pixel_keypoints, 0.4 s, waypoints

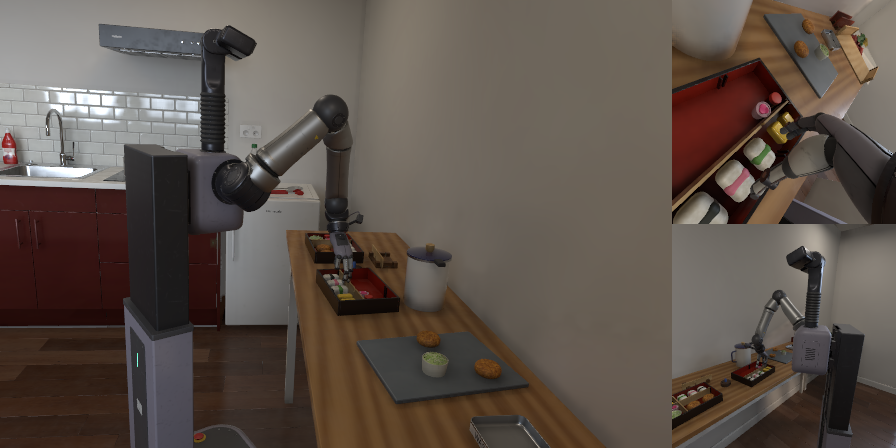R 17 139 1382, -14 88 46, 30 48 -83, 73, tips 13 -5 104, 20 79 106, 5 82 105, -8 34 55. Base. Camera 557, 7 -97 -25

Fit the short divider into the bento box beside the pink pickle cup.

R519498535506544518519558541t500512500i500482500m500481500r500500500
